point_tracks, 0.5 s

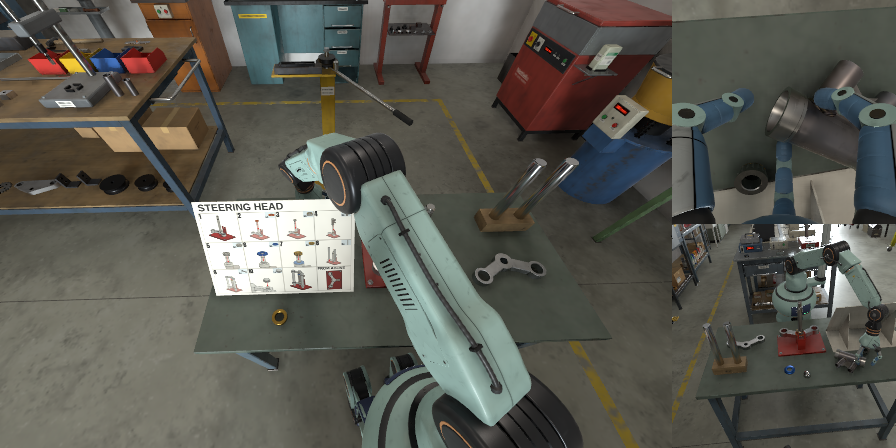R -76 -59 901, 14 40 91, 84 43 -32, 65, tips 0 -40 147, 35 20 147, -35 20 147. Base. Camera 734, 0 -59 -81
0: (306.7, 190.4, 0.792)
1: (305.4, 202.6, 0.914)
2: (324.0, 212.0, 0.887)
3: (0.000, -0.040, 0.147)
4: (0.035, 0.020, 0.147)
5: (-0.035, 0.020, 0.147)
base: (0.000, 0.000, 0.000)

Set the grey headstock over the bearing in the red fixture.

0: (307.0, 192.3, 0.799)
1: (305.7, 204.1, 0.921)
2: (324.0, 213.4, 0.894)
3: (0.000, -0.038, 0.147)
4: (0.033, 0.019, 0.147)
5: (-0.033, 0.019, 0.147)
